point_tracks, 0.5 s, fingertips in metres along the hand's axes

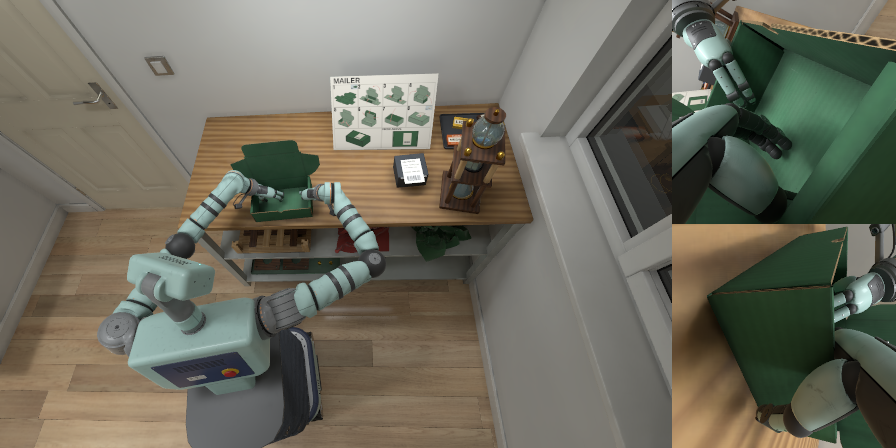R -101 -120 1349, 5 -14 99, -100 1 5, 22, tips 13 22 105, 18 56 105, 4 56 105. L -259 -101 1365, 10 24 97, -99 4 9, 47, tips 15 -10 104, 18 -70 105, 3 -70 105. Base. Camera 2001, -8 -47 -88
0: (306.3, 195.3, 1.230)
1: (315.4, 193.5, 1.348)
2: (305.2, 193.7, 1.350)
3 thumb: (0.013, 0.022, 0.105)
4 index: (0.018, 0.056, 0.105)
5 middle: (0.004, 0.056, 0.105)
10: (263.1, 188.6, 1.249)
11: (264.1, 198.9, 1.368)
12: (280.1, 198.1, 1.362)
13 thumb: (0.015, -0.010, 0.104)
14 index: (0.018, -0.070, 0.105)
15 middle: (0.003, -0.070, 0.105)
base: (0.000, 0.000, 0.000)

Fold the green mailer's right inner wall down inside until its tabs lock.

0: (305.3, 191.4, 1.205)
1: (315.0, 190.5, 1.323)
2: (303.2, 191.2, 1.325)
3 thumb: (0.013, 0.017, 0.105)
4 index: (0.018, 0.062, 0.105)
5 middle: (0.004, 0.061, 0.105)
10: (261.3, 185.7, 1.230)
11: (262.2, 196.6, 1.349)
12: (278.7, 195.5, 1.343)
13 thumb: (0.013, -0.009, 0.104)
14 index: (0.018, -0.069, 0.105)
15 middle: (0.003, -0.070, 0.106)
